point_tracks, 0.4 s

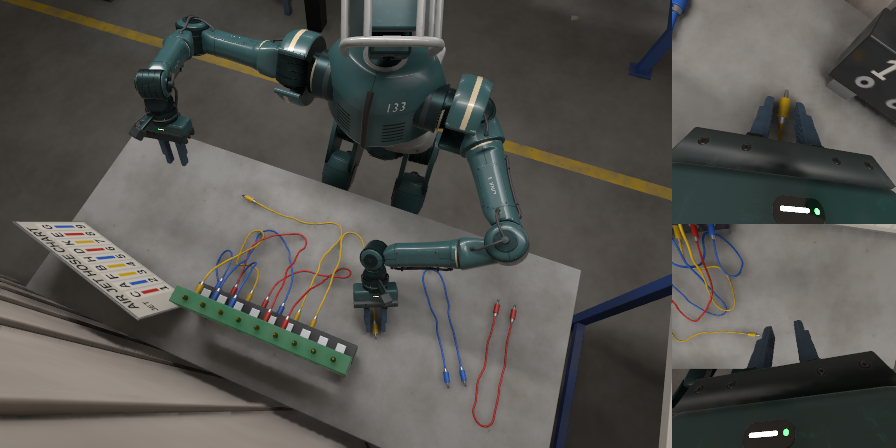R -407 -166 1074, -3 67 74, -98 -18 12, 28. L 104 269 1101, 4 93 37, -100 4 2, 28. Base. Camera 1935, -3 -40 -91
0: (163.5, 117.8, 0.985)
1: (185.0, 159.5, 1.071)
2: (167.3, 156.5, 1.077)
10: (374.1, 285.6, 1.056)
11: (365.3, 325.8, 1.101)
12: (383.8, 325.2, 1.100)
base: (0.000, 0.000, 0.000)

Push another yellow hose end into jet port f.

10: (374.1, 285.6, 1.056)
11: (370.3, 325.5, 1.101)
12: (378.6, 325.3, 1.100)
